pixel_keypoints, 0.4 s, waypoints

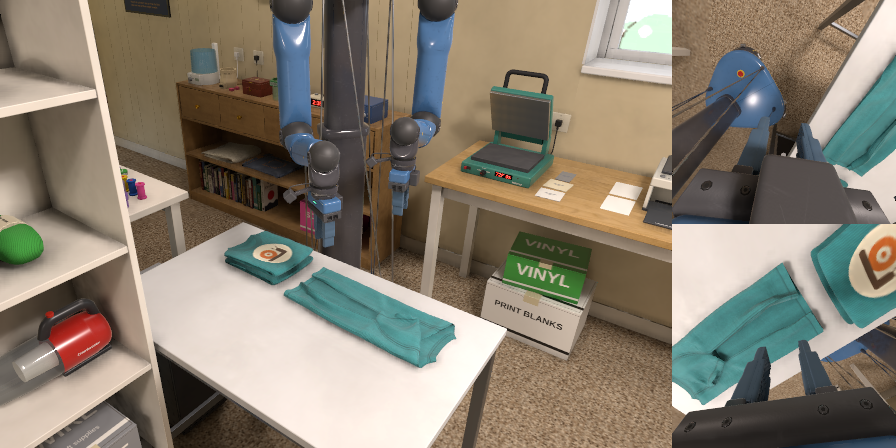R -30 35 1330, 0 88 48, -46 -42 78, 36. L 182 -47 1459, 0 88 47, -39 43 -81, 36. Base. Camera 823, 2 -88 -47

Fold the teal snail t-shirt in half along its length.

R478473504485542505474528503 L547431499539494502552485494 B500500500
